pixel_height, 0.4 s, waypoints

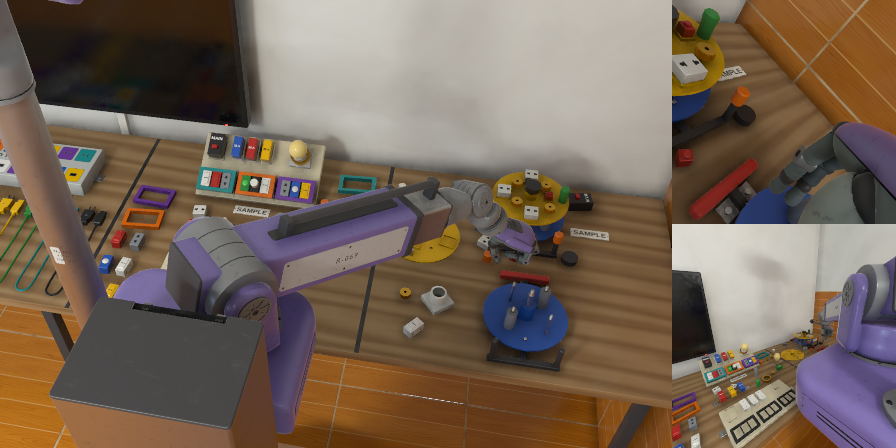R 370 1191 1047, 1 100 1, 100 -1 8, 33, tips 15 23 122, 24 72 123, 6 72 123, -9 31 78, -19 33 70. Base. Camera 1312, 0 72 69, 100 0 0

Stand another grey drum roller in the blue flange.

R445230120500499501501t500500500i500500500m500500500r500500500l501500500 B500500500
